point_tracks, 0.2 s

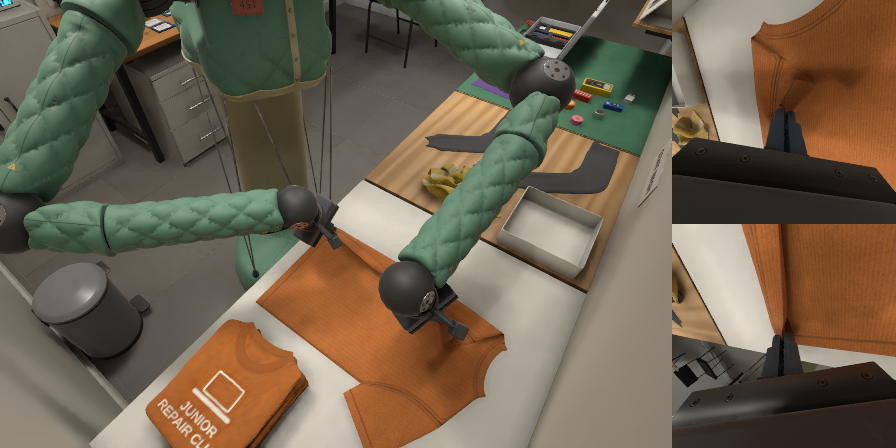R -15 15 963, 32 23 92, -52 86 -4, 4. L 207 185 780, 45 39 80, -75 65 11, 3. Base. Camera 1586, 0 -64 -77
0: (311.3, 217.1, 0.852)
1: (331.5, 224.8, 0.963)
2: (326.6, 232.8, 0.962)
10: (420.1, 300.0, 0.684)
11: (431.7, 317.1, 0.782)
12: (440.5, 310.1, 0.779)
base: (0.000, 0.000, 0.000)

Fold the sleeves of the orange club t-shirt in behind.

0: (309.3, 220.8, 0.854)
1: (330.1, 227.2, 0.964)
2: (326.0, 234.2, 0.964)
10: (414.7, 306.9, 0.693)
11: (429.0, 322.5, 0.789)
12: (436.8, 316.8, 0.786)
